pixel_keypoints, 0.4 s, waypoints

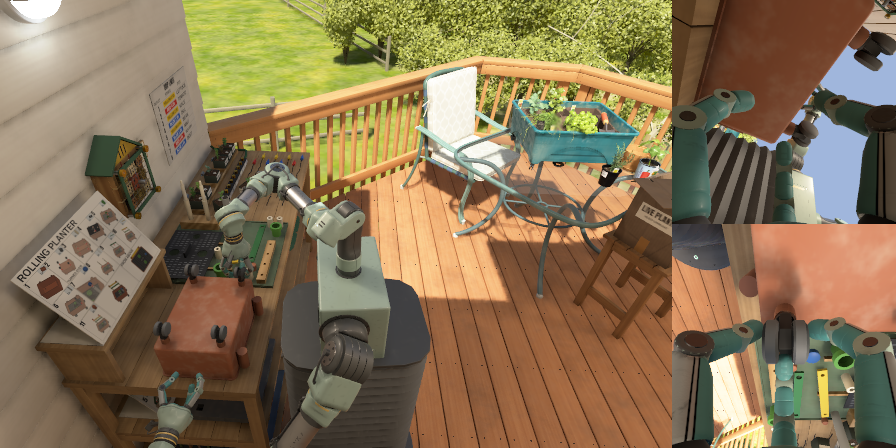R -337 166 1412, -1 78 62, -83 -36 43, 37, tips 0 -29 146, 27 17 146, -17 10 143. L -437 465 1184, 6 -61 79, -86 -43 -27, 62, tips 0 39 147, 34 -19 146, -34 -19 146. Base. Camera 1999, 1 -79 -61

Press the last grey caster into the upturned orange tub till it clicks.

R399531501412576497397563503t500493500i505503500m485509503 L337793500337725499367740501t500500500i500500500m500500500 B500500500
